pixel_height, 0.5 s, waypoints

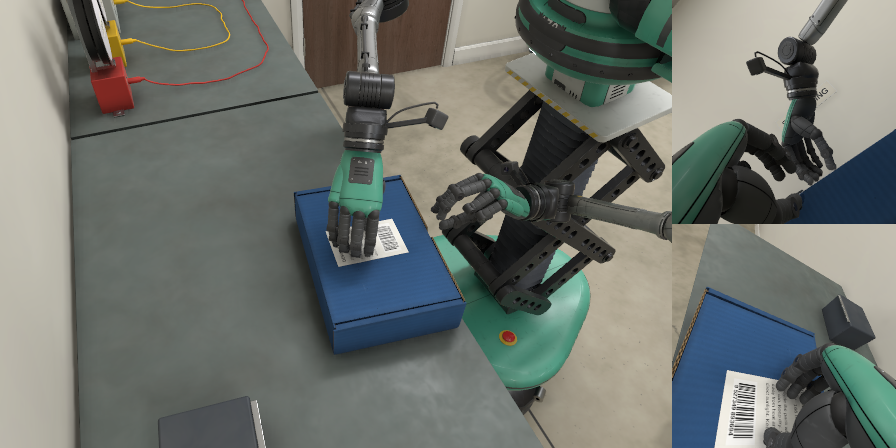R 51 606 560, 0 100 -2, -14 -2 -99, 39, tips 13 20 124, 21 74 125, 4 74 125, -13 74 121, -28 76 110. L 181 607 605, -86 37 -35, 36 93 11, 20, tips 15 -29 124, 23 -64 126, 7 -64 125, -10 -40 66, -21 -39 60. Base. Camera 687, 1 72 70, 100 -1 0

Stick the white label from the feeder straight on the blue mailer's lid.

R372229090500500500506t502497501i500502500m500503500r500502500l501502500 L445235034500501499500t500500500r500500500l500500500 B500500500
